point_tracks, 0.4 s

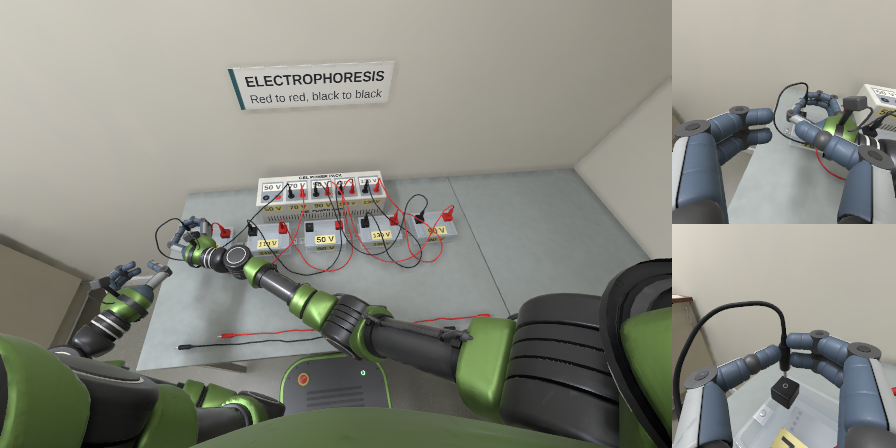R -454 2 754, -64 -64 42, 76 -58 29, 6, tips 0 -11 128, 12 11 131, -12 12 131. L -461 95 605, -27 -61 75, 96 -24 16, 21, tips 0 19 130, 12 -18 131, -12 -19 131. Base. Camera 1569, 0 -55 -84
0: (200.1, 251.1, 0.703)
1: (179.3, 226.2, 0.750)
2: (187.3, 221.2, 0.757)
3: (0.000, -0.011, 0.128)
4: (0.012, 0.011, 0.131)
5: (-0.012, 0.012, 0.131)
10: (125.7, 305.1, 0.515)
11: (152.2, 260.5, 0.608)
12: (133.8, 265.0, 0.601)
13: (0.000, 0.019, 0.130)
14: (0.012, -0.018, 0.131)
15: (-0.012, -0.019, 0.131)
base: (0.000, 0.000, 0.000)

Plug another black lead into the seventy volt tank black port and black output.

0: (200.3, 251.4, 0.702)
1: (180.3, 225.8, 0.749)
2: (186.6, 221.9, 0.755)
3: (0.000, -0.008, 0.126)
4: (0.012, 0.008, 0.129)
5: (-0.012, 0.009, 0.130)
10: (126.3, 305.1, 0.515)
11: (152.8, 260.4, 0.608)
12: (134.3, 264.9, 0.601)
